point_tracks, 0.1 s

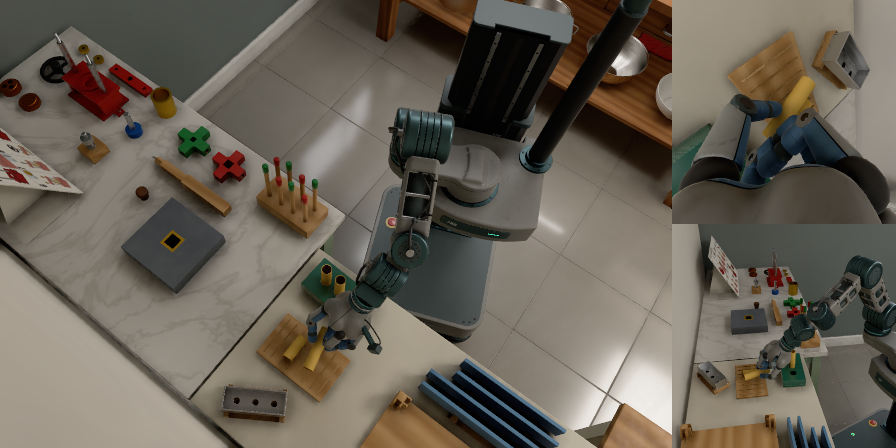R -29 267 1280, -50 63 59, -84 -52 -15, 20, tips 0 -16 157, -23 0 94, 0 22 159, 17 0 124. Base. Camera 1335, 3 -44 -90
0: (349.3, 312.1, 1.208)
1: (329.7, 344.8, 1.283)
2: (314.9, 336.3, 1.277)
3: (0.000, -0.016, 0.157)
4: (-0.023, 0.000, 0.094)
5: (0.000, 0.022, 0.159)
6: (0.017, 0.000, 0.124)
base: (0.000, 0.000, 0.000)

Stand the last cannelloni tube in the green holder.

0: (363.3, 304.9, 1.206)
1: (334.7, 331.7, 1.281)
2: (325.8, 328.5, 1.269)
3: (0.000, -0.012, 0.155)
4: (-0.024, 0.000, 0.097)
5: (0.000, 0.015, 0.157)
6: (0.021, 0.000, 0.119)
